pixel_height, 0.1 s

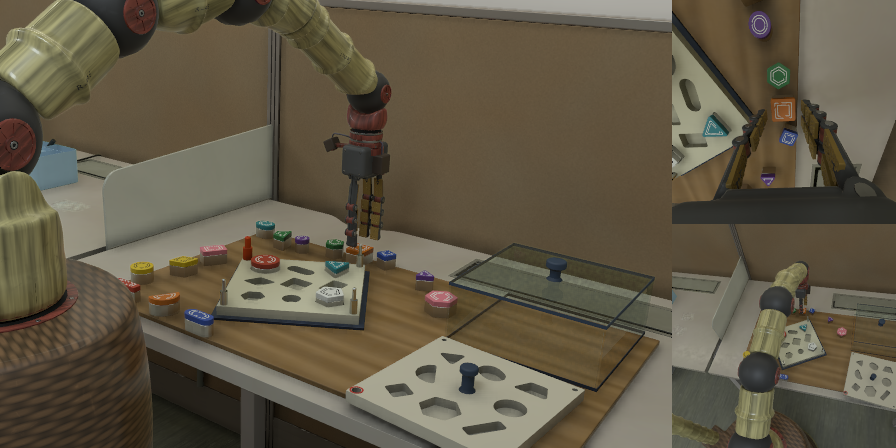R 70 493 1473, 0 100 0, 56 0 83, 54. Base. Camera 564, 1 31 95, 100 -4 0

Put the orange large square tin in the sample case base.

R360232069 B500500500
